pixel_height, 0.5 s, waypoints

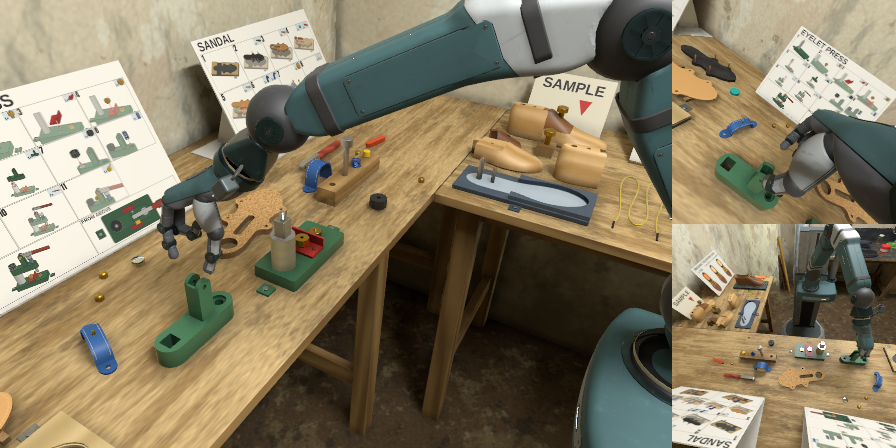R -183 427 560, -9 98 -17, -88 0 47, 29, tips 15 16 124, 15 77 126, 6 44 74. Base. Camera 554, 2 55 83, 100 -3 0

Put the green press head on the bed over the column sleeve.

R193283089496504502489t500507500i500493500m500500500 B500500500
